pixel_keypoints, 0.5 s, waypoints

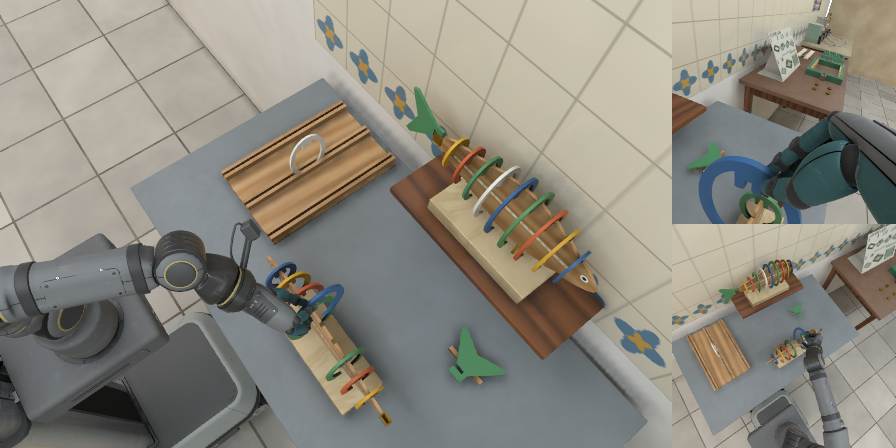R -48 130 767, 45 7 89, 59 73 -35, 2, tips 13 31 105, 18 45 106, 4 46 106. Base. Camera 1145, -1 -43 -90

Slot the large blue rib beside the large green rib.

R431659646471642621476654623t501508498i499495498m500497499 B500500500
